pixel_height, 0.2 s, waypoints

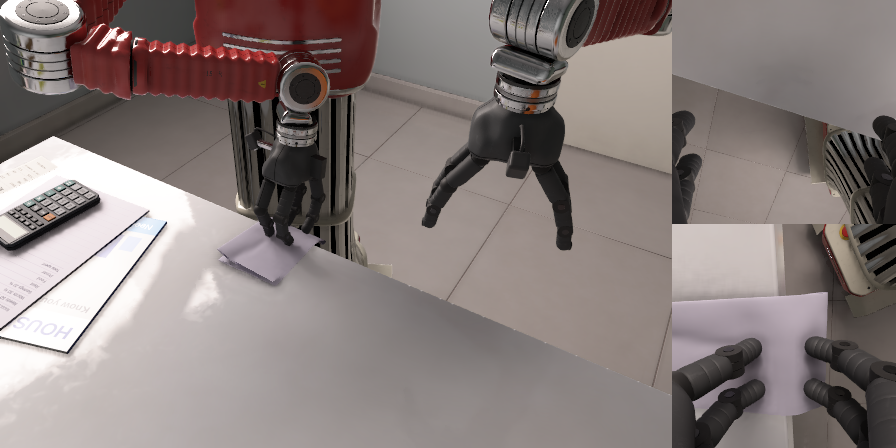R -68 609 743, -10 98 -16, 54 19 82, 31, tips 18 -23 146, 18 23 146, -18 23 146, -18 -23 147. L 188 430 543, 0 100 0, -97 0 25, 126, tips 18 74 147, 18 -74 147, -18 -74 147, -18 74 147. Camera 620, 1 63 78, 100 -1 0

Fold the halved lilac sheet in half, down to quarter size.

R284228011514500491499t500500501i500500500m500500500r500501500 L495218189t500500499i500500500m500500500r500500500
